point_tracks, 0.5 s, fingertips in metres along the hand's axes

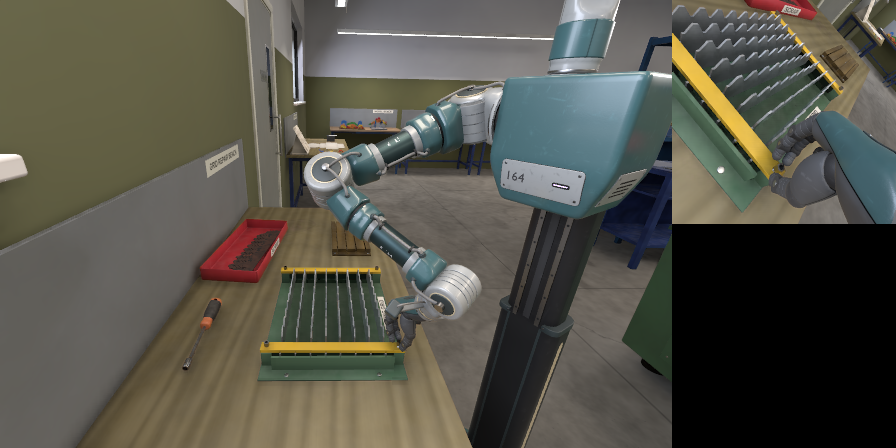R 139 257 680, -4 92 38, -35 -37 86, 14, tips 15 32 124, 24 61 125, 7 62 125, -10 41 66, -22 39 60. Base. Camera 553, 2 -93 -38
0: (404.9, 294.0, 0.634)
1: (402.5, 345.0, 0.666)
2: (394.2, 334.1, 0.695)
3 thumb: (0.015, 0.032, 0.124)
4 index: (0.024, 0.061, 0.125)
5 middle: (0.007, 0.062, 0.125)
6 ring: (-0.010, 0.041, 0.066)
7 little: (-0.022, 0.039, 0.060)
base: (0.000, 0.000, 0.000)

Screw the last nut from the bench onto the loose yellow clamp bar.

0: (405.0, 294.3, 0.634)
1: (401.3, 343.2, 0.671)
2: (395.8, 336.4, 0.690)
3 thumb: (0.015, 0.037, 0.124)
4 index: (0.024, 0.052, 0.125)
5 middle: (0.007, 0.056, 0.125)
7 little: (-0.021, 0.039, 0.060)
